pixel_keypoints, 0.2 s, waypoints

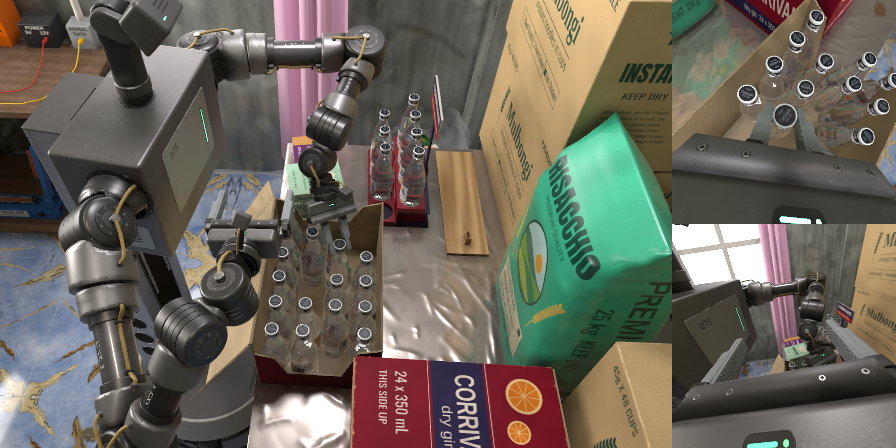R -140 -45 972, 9 -73 68, 99 0 -12, 110. L 8 53 1295, 24 94 23, -92 30 -27, 29. Base. Camera 1279, 1 -63 -78

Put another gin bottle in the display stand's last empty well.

R405537500383460500455460500 L490431461499509465507505459 B500500500
